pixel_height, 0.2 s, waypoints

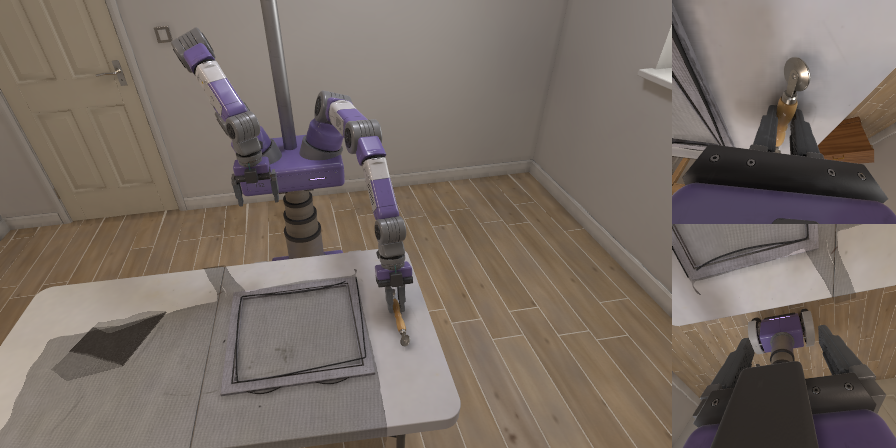R -276 641 1039, 0 100 0, -100 0 -9, 94. L 103 884 813, 4 93 -37, 100 0 10, 22. Camera 904, -4 58 81, 100 8 0

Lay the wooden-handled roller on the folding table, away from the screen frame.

R258198263 L395306021500500500516
